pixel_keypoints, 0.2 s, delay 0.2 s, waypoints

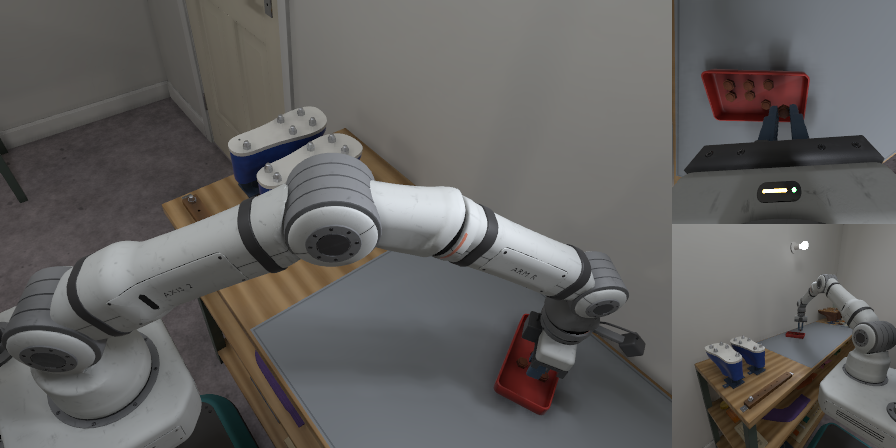R 330 232 796, -2 69 73, -42 66 -63, 16. Base. Camera 810, 2 -69 -73

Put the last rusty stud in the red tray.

R724654501699703495697718508 B500500500
